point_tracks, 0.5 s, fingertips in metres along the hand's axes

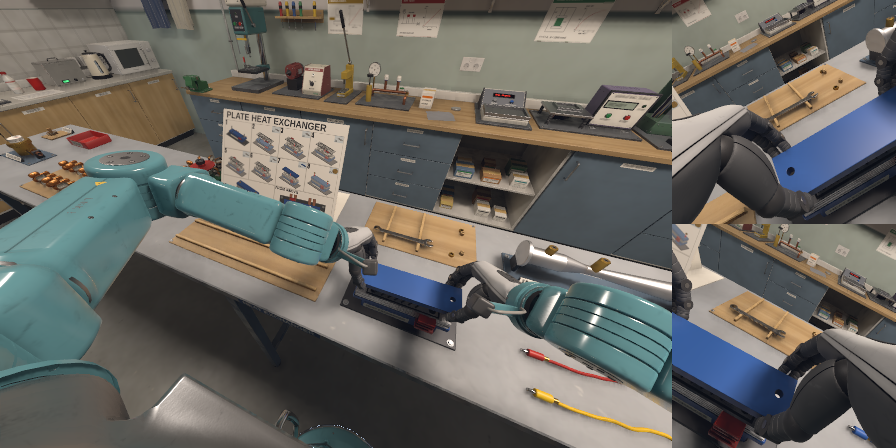R 220 141 422, -28 60 75, 39 -64 66, 52, tips 15 12 124, 21 79 125, 4 79 125. L 63 95 468, 28 77 58, -38 64 -67, 52, tips 15 -11 125, 21 -78 125, 4 -79 125. Base. Head 22 44. Camera 499, 0 -72 -69
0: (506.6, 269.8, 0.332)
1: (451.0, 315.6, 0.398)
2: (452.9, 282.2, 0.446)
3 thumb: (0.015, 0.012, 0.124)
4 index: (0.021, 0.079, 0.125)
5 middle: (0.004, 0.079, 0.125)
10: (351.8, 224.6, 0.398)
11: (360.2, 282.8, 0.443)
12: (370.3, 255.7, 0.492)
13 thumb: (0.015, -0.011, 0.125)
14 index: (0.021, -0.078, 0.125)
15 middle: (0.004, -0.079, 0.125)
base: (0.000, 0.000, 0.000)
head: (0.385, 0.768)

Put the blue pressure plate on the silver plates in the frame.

0: (505.7, 272.8, 0.336)
1: (450.0, 313.7, 0.406)
2: (451.7, 287.3, 0.445)
3 thumb: (0.017, 0.036, 0.120)
4 index: (0.020, 0.062, 0.122)
5 middle: (0.004, 0.070, 0.123)
10: (352.3, 225.5, 0.403)
11: (361.0, 280.5, 0.452)
12: (369.2, 259.4, 0.491)
13 thumb: (0.016, -0.036, 0.121)
14 index: (0.020, -0.062, 0.122)
15 middle: (0.004, -0.070, 0.123)
